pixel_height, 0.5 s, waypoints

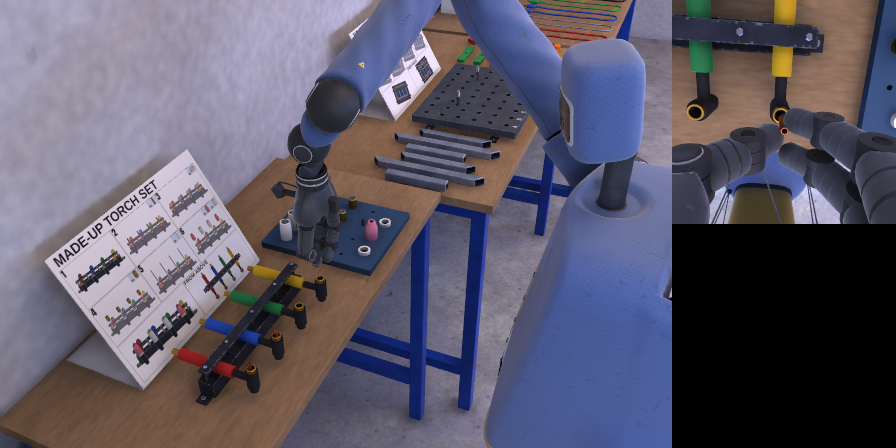R -79 877 1131, 0 100 7, 44 -7 89, 0, tips 0 -12 176, 15 9 178, -15 6 176. Base. Camera 998, -3 58 81, 100 5 0

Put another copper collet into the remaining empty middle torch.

R299282119501501501500t500502499i500496498m500500501
